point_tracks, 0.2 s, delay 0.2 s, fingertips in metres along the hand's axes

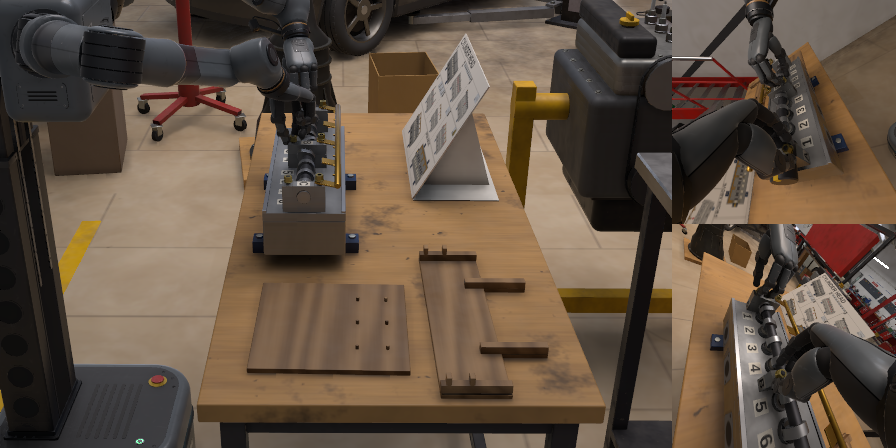R -90 -185 1881, 4 87 49, 62 -41 67, 20, tips 17 29 124, 25 65 124, 6 65 124, -13 40 66. L -89 -281 2070, 1 92 39, -28 -38 88, 19, tips 17 -29 123, 25 -65 124, 6 -65 125, -13 -41 66. Base. Camera 865, 0 -89 -45
0: (287.1, 77.4, 1.822)
1: (284.6, 136.3, 1.868)
2: (297.2, 129.6, 1.895)
3 thumb: (0.017, 0.029, 0.124)
4 index: (0.025, 0.065, 0.124)
5 middle: (0.006, 0.065, 0.124)
6 ring: (-0.013, 0.040, 0.066)
10: (294.2, 45.6, 2.022)
11: (293.4, 96.3, 2.087)
12: (297.5, 100.8, 2.052)
13 thumb: (0.017, -0.029, 0.123)
14 index: (0.025, -0.065, 0.124)
15 middle: (0.006, -0.065, 0.125)
16 ring: (-0.013, -0.041, 0.066)
base: (0.000, 0.000, 0.000)

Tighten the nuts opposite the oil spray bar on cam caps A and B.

0: (288.7, 77.5, 1.819)
1: (288.1, 136.7, 1.864)
2: (294.7, 128.7, 1.896)
6 ring: (-0.013, 0.041, 0.066)
10: (291.9, 45.9, 2.020)
11: (289.4, 97.0, 2.083)
12: (300.3, 100.4, 2.054)
16 ring: (-0.013, -0.041, 0.067)
